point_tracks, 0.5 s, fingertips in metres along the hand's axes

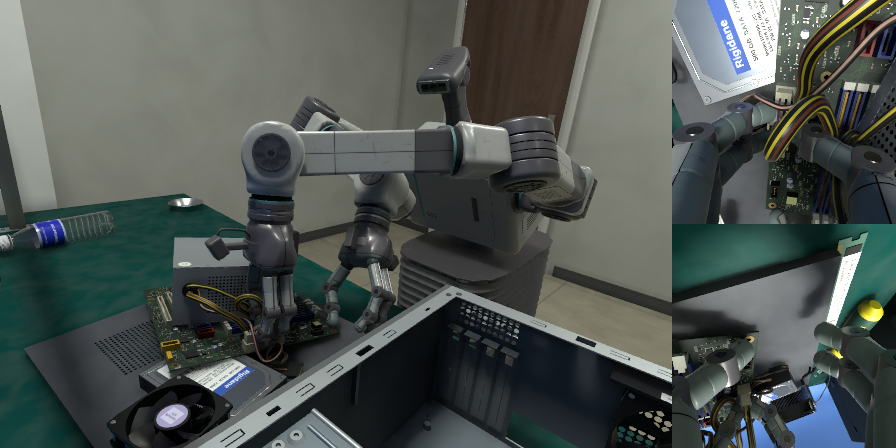R 20 144 572, -24 91 -33, 74 -4 -67, 45, tips 0 -31 145, 12 30 147, -12 30 146. L -99 141 522, -9 99 15, -58 -17 80, 3, tips 0 8 143, 12 -11 146, -12 -12 146. Camera 355, 5 -95 -31
0: (365.5, 244.6, 0.611)
1: (332.3, 316.7, 0.593)
2: (365.5, 322.1, 0.550)
3 thumb: (0.000, -0.031, 0.145)
4 index: (0.012, 0.030, 0.147)
5 middle: (-0.012, 0.030, 0.146)
10: (268.1, 240.1, 0.504)
11: (259.2, 322.9, 0.531)
12: (266.4, 329.3, 0.513)
13 thumb: (0.000, 0.008, 0.143)
14 index: (0.012, -0.011, 0.146)
15 middle: (-0.012, -0.012, 0.146)

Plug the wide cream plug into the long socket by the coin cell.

0: (364.3, 247.7, 0.610)
1: (330.8, 320.0, 0.594)
2: (365.1, 325.8, 0.549)
3 thumb: (0.000, -0.034, 0.146)
10: (268.6, 244.3, 0.504)
11: (257.5, 324.7, 0.537)
12: (269.5, 335.7, 0.507)
13 thumb: (0.000, 0.020, 0.146)
14 index: (0.012, -0.017, 0.147)
15 middle: (-0.012, -0.016, 0.147)
